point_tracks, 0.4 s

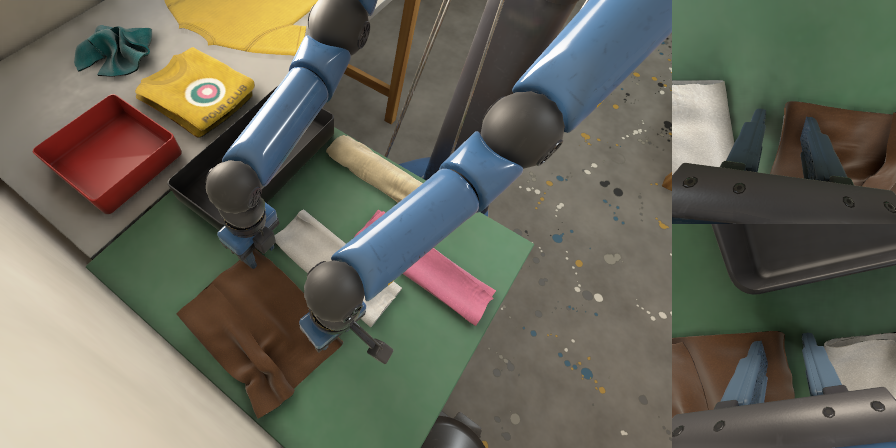R -151 54 748, -2 48 88, 61 -69 39, 39. L -6 190 678, -2 48 88, -78 55 -31, 39. Base. Camera 1503, 1 -47 -88
0: (245.9, 221.0, 0.642)
1: (246.5, 261.9, 0.736)
2: (267.6, 240.2, 0.759)
10: (332.3, 312.6, 0.573)
11: (318.2, 342.0, 0.669)
12: (344.3, 320.7, 0.687)
base: (0.000, 0.000, 0.000)

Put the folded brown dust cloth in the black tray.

0: (246.0, 223.4, 0.647)
1: (247.3, 263.0, 0.742)
2: (266.9, 242.9, 0.763)
10: (331.6, 313.7, 0.577)
11: (318.6, 342.1, 0.674)
12: (342.8, 322.3, 0.691)
base: (0.000, 0.000, 0.001)
